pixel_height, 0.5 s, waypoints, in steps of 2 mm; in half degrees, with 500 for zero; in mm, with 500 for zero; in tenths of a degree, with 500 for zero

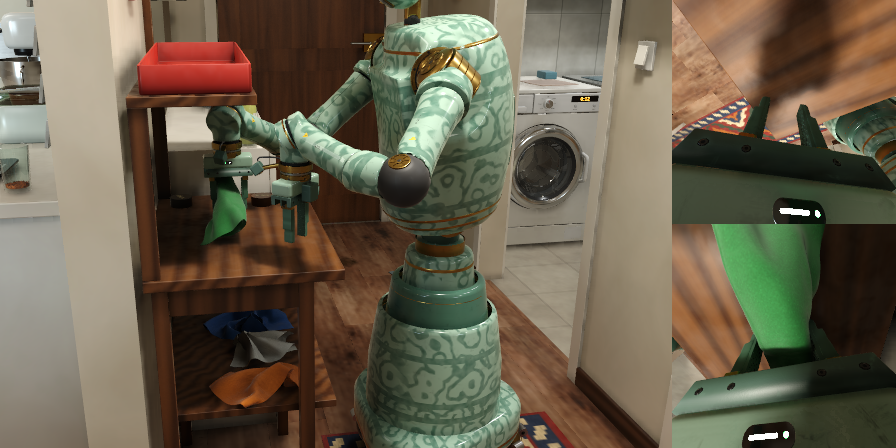R -250 483 1603, 0 100 -1, -98 0 -19, 57. L -82 483 1395, -1 100 0, 49 0 87, 39. Base. Camera 1324, 0 31 95, 100 0 0

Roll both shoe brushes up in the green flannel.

R228203420499500499490 B500500500
